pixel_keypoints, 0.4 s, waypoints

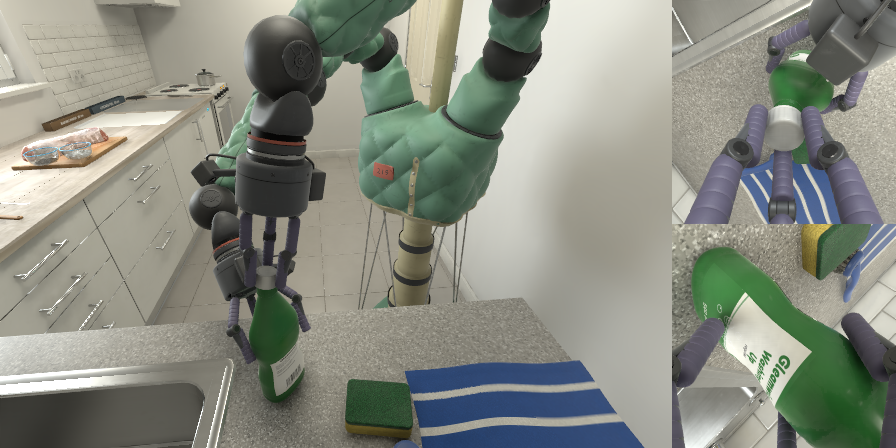R -91 182 482, 46 86 -20, 88 -48 -1, 88. L -89 62 404, -15 92 37, -15 -39 91, 29. Camera 1400, -3 -85 -53

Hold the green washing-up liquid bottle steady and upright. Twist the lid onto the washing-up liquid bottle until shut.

R408572500411700500468654500 L419445460428570466427584533
